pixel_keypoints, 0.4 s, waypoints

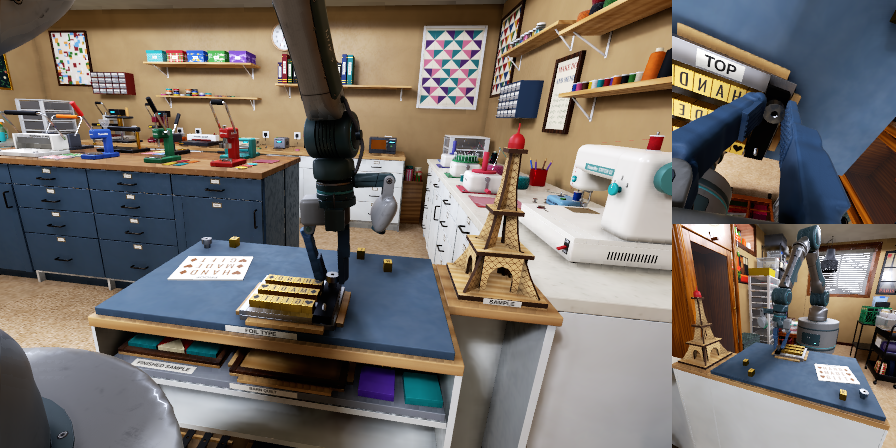R 5 93 631, 4 95 30, 100 -2 -7, 22. Base. Camera 340, 3 -95 -30

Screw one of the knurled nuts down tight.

R499480501486574502517574500 B500500500
